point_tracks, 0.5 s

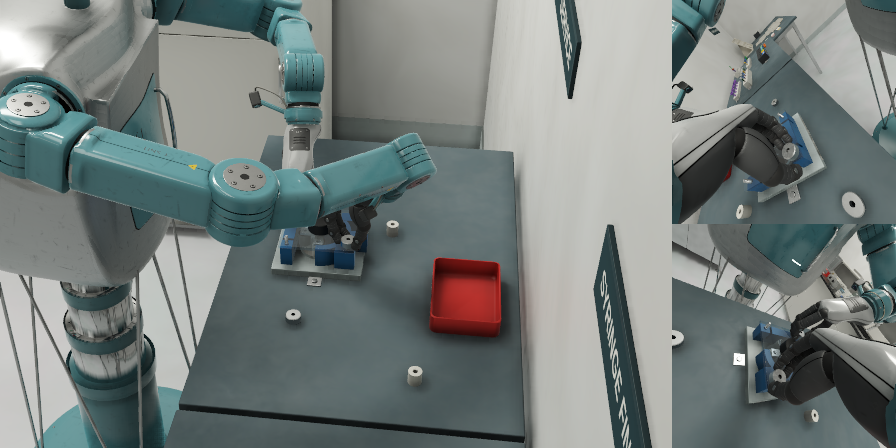R 22 24 1602, 0 79 61, -70 -43 56, 17, tips 16 31 124, 24 63 125, 6 62 125. L -69 -38 1685, 0 79 62, -2 -62 79, 34, tips 15 -22 124, 23 -71 125, 6 -71 125. Base. Camera 1062, 0 -80 -61
0: (348.8, 178.1, 1.529)
1: (356.0, 242.6, 1.592)
2: (340.3, 232.8, 1.612)
3: (0.016, 0.031, 0.124)
4: (0.024, 0.063, 0.125)
5: (0.006, 0.062, 0.125)
10: (293.3, 143.0, 1.611)
11: (295.2, 191.8, 1.707)
12: (294.9, 210.3, 1.664)
13: (0.015, -0.022, 0.124)
14: (0.023, -0.071, 0.125)
15: (0.006, -0.071, 0.125)
base: (0.000, 0.000, 0.000)

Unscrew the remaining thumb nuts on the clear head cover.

0: (348.9, 177.9, 1.529)
1: (352.8, 240.4, 1.596)
2: (343.5, 234.6, 1.609)
3: (0.016, 0.046, 0.119)
4: (0.022, 0.055, 0.122)
5: (0.006, 0.054, 0.122)
10: (293.4, 143.5, 1.612)
11: (308.6, 196.8, 1.697)
12: (281.4, 206.2, 1.675)
13: (0.015, -0.021, 0.124)
14: (0.024, -0.071, 0.125)
15: (0.006, -0.071, 0.126)
